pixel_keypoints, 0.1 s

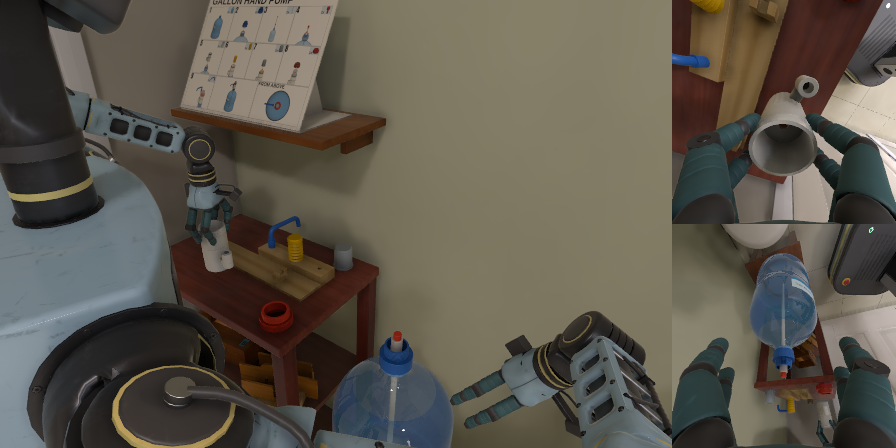R 253 269 686, -30 54 79, -83 26 -49, 112, tips 19 -66 131, 19 66 131, -19 66 131, -19 -66 131. L -296 20 1022, 1 86 51, -31 49 -82, 44, tips 20 29 130, 19 -31 131, -19 -32 131, -19 31 131. Base. Camera 1453, -1 -89 -46

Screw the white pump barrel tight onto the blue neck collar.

R705717500680720500627776500 L394453458396529472409512459t499480494i500533488m500533488r500468488 B500500500
